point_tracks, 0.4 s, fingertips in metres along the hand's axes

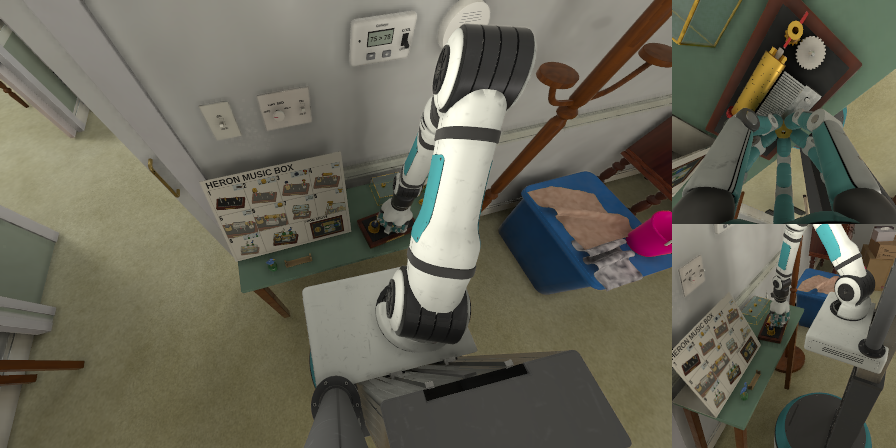R 205 6 962, 0 47 88, 9 88 -47, 16, tips 0 -17 146, 15 -6 146, 9 13 146, -9 13 146, -15 -6 147. Camera 915, 0 -47 -88
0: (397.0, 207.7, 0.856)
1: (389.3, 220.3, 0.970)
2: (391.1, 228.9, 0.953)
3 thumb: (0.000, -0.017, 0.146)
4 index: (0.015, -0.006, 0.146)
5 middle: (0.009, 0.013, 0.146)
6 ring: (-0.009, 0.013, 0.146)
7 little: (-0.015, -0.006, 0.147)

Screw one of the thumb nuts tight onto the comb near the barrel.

0: (397.2, 207.1, 0.853)
1: (389.3, 219.6, 0.968)
2: (391.4, 228.8, 0.950)
3 thumb: (0.000, -0.018, 0.146)
4 index: (0.016, -0.006, 0.146)
5 middle: (0.010, 0.013, 0.146)
6 ring: (-0.010, 0.014, 0.146)
7 little: (-0.016, -0.005, 0.147)
